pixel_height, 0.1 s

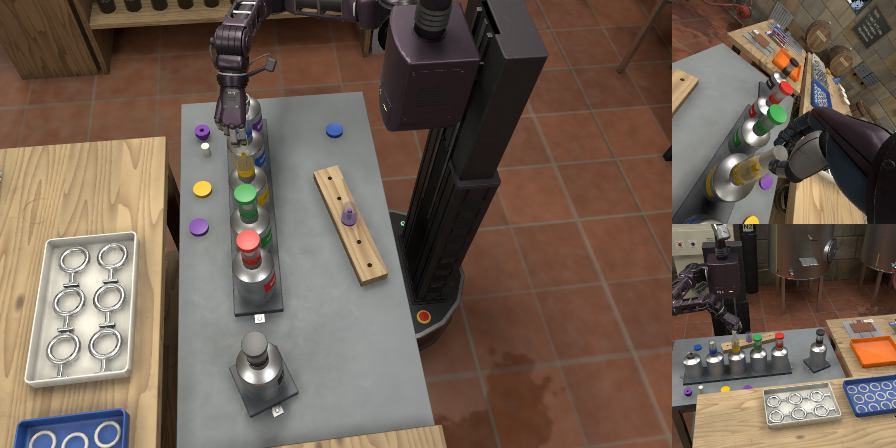R -174 953 811, 0 100 0, -5 0 -100, 16, tips 12 23 104, 20 51 105, 5 52 106, -8 34 48, -18 34 44. Base. Camera 1250, 3 85 53, 100 -4 0

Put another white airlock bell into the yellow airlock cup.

R239136293501501500485t501512497i499494498m500494498r500500500l500500500 B500500500
